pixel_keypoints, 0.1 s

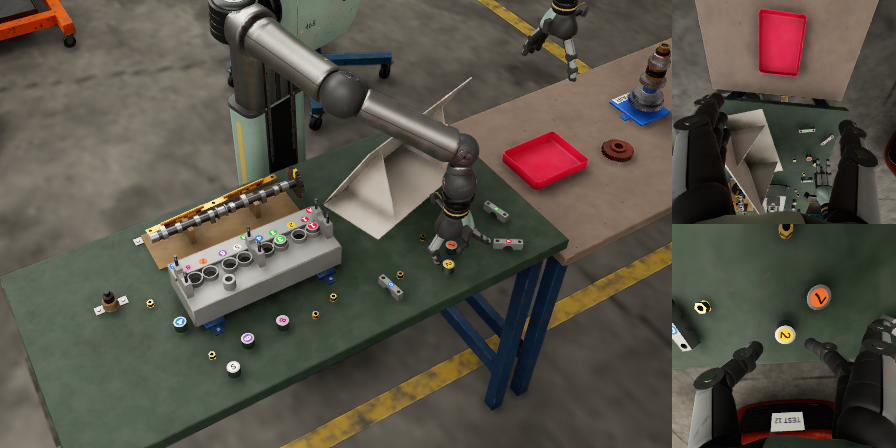R 274 72 1857, 1 69 72, 86 -38 35, 48, tips 0 -34 145, 23 95 135, 0 32 147, -23 100 131. L 553 -418 1966, 0 70 71, 53 60 -60, 126, tips 0 76 145, 23 -74 147, 0 -74 147, -23 -74 147. Base. Camera 1438, 0 -70 -72

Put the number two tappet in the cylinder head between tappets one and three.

R616495503601552503622538502t500504500i500507494m500496500r500502498 L723194500733277500694236500 B500500500
